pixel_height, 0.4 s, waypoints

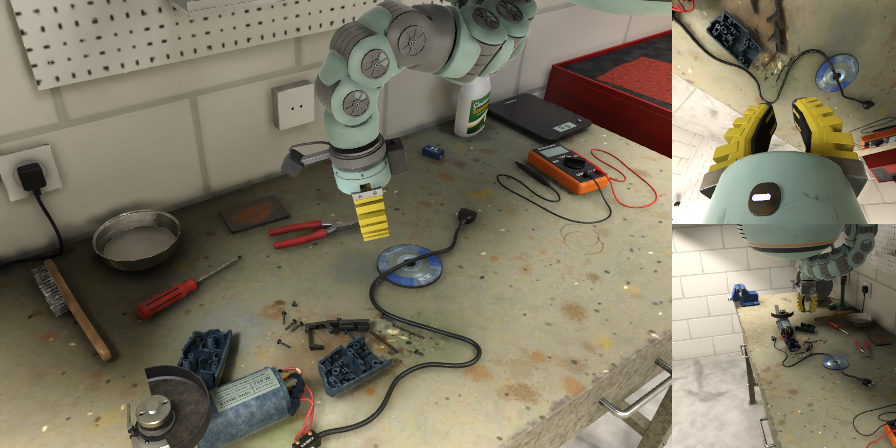R 50 457 636, 21 98 2, -8 0 100, 21. Camera 667, 0 59 81, 100 0 0

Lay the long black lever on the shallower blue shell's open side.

R369274109500500500498
